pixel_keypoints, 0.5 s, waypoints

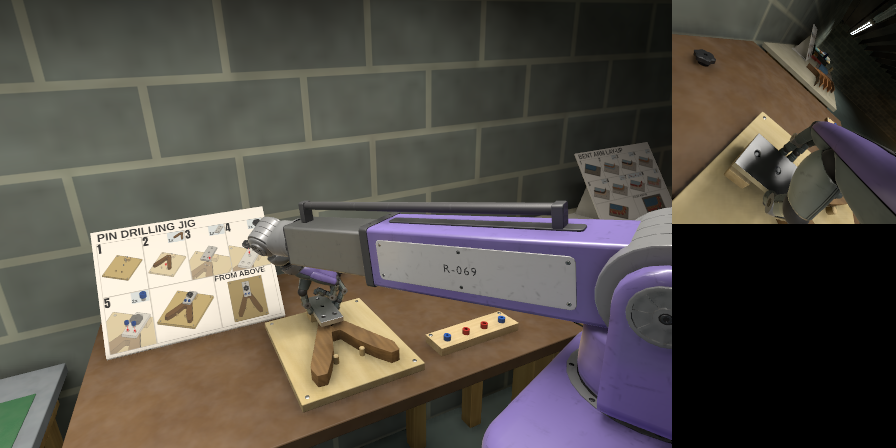R -31 194 947, 7 95 30, 92 -17 35, 48, tips 16 17 122, 23 80 123, 7 80 123, -8 28 64, -17 31 56. Base. Camera 541, -7 -95 -31

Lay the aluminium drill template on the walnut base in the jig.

R483557502476630506496622501t501518496i500491500m500490498r500500499l500500501
